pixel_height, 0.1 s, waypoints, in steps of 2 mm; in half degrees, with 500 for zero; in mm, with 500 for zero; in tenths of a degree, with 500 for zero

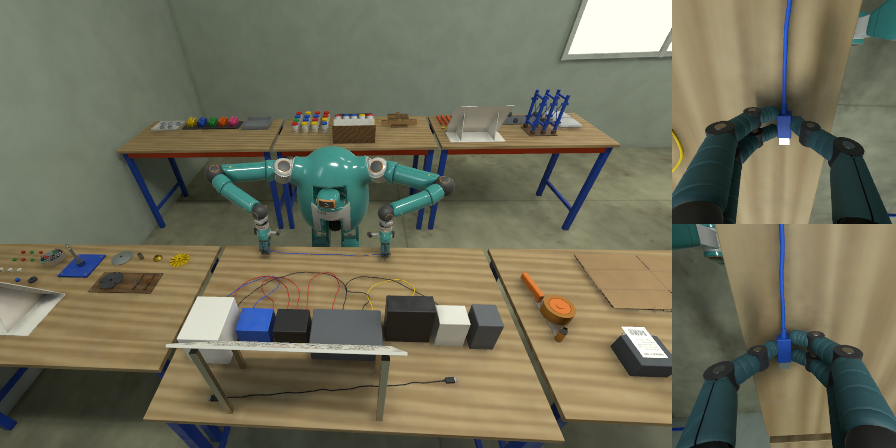R -390 1081 1155, -3 100 -1, -7 -1 -100, 9, tips 0 -13 144, 12 13 146, -12 13 146. L 189 1081 1108, 2 100 -2, 9 2 100, 10, tips 0 14 144, 12 -13 146, -12 -12 146. Base. Camera 1966, -3 63 78, 100 4 0

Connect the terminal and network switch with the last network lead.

R266247449500502499491t500530482i500475488m500475487 L384249449501498500490t500471483i500523489m500524488 B500500500
